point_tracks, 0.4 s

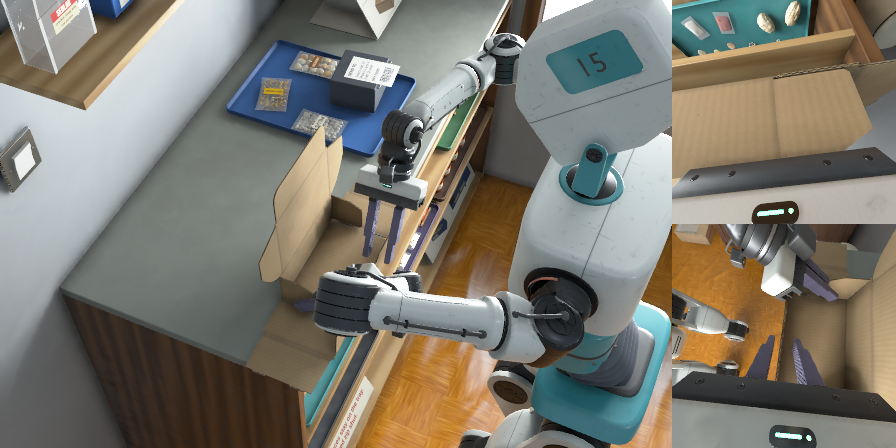R 83 57 1760, -15 90 40, -90 -29 31, 34. L -63 154 1741, -71 14 69, -42 70 -57, 2. Base. Camera 2309, -1 -64 -77
0: (388.0, 196.3, 1.712)
1: (390.1, 256.3, 1.752)
2: (364.7, 248.0, 1.769)
10: (347.2, 296.9, 1.658)
11: (300.4, 306.3, 1.734)
12: (305.3, 297.8, 1.747)
base: (0.000, 0.000, 0.000)

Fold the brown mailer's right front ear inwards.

0: (410.0, 174.7, 1.689)
1: (407.6, 231.6, 1.743)
2: (391.4, 226.0, 1.754)
10: (347.6, 300.3, 1.664)
11: (300.9, 309.2, 1.741)
12: (305.4, 301.5, 1.753)
